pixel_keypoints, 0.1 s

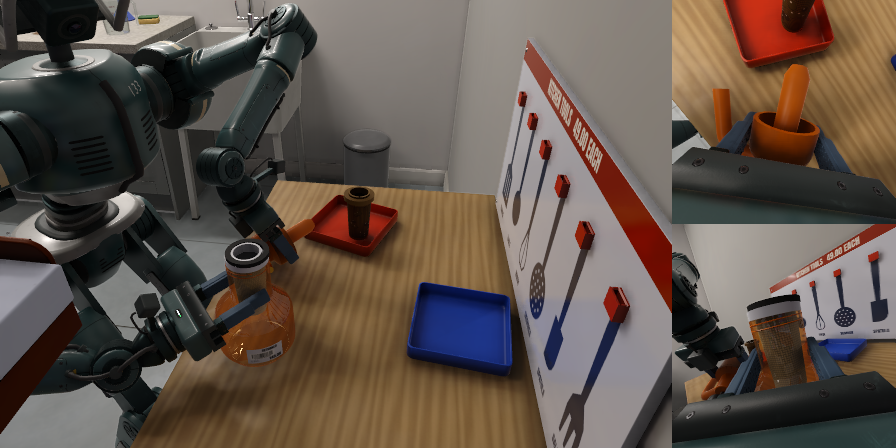R -129 91 734, 81 -49 31, 54 46 -70, 62. L -104 42 932, 40 64 65, 52 42 -74, 74. Base. Camera 604, -1 -84 -55

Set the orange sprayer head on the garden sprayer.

R341655500406574488422605513 L416447472453535476432505469 B500500500
